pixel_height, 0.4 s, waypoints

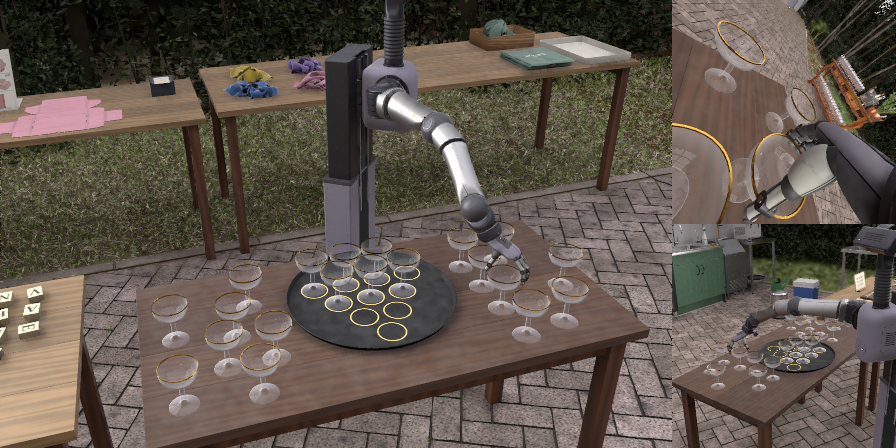R 421 948 1439, 0 100 0, 87 0 -49, 81, tips 13 -14 102, 18 85 105, 3 85 105, -11 86 102. Base. Camera 1055, -1 48 88, 100 3 0

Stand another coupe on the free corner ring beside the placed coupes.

R506273106500500500479t500523505i500485502m500492500r500490500 B500500500
